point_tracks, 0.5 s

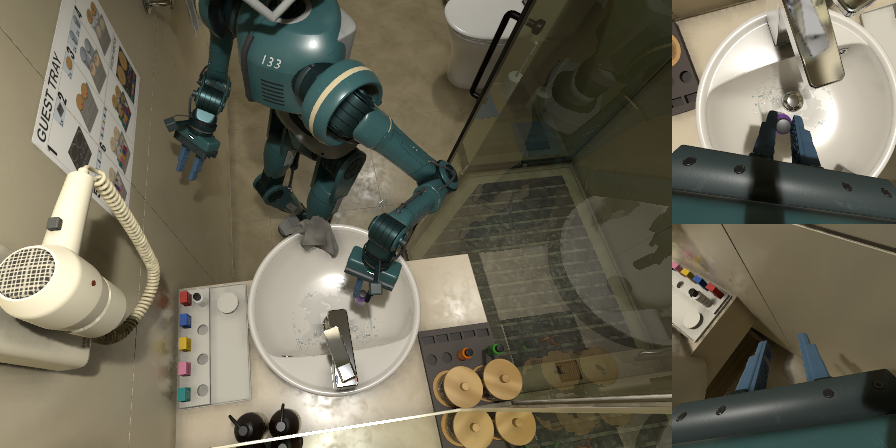R -400 -141 1076, -44 79 43, -79 -57 24, 35. L 62 163 933, -19 70 68, -92 -37 12, 18. Base. Camera 1912, 3 -42 -91
0: (198.9, 130.7, 1.024)
1: (193.0, 176.0, 1.069)
2: (178.7, 164.9, 1.082)
10: (374.9, 260.0, 0.851)
11: (354.2, 289.9, 0.935)
12: (369.2, 296.2, 0.931)
base: (0.000, 0.000, 0.000)

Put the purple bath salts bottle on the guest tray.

0: (198.9, 130.8, 1.024)
1: (193.0, 176.1, 1.069)
2: (178.7, 165.0, 1.082)
10: (413.1, 283.1, 0.841)
11: (401.2, 317.1, 0.921)
12: (414.5, 314.7, 0.924)
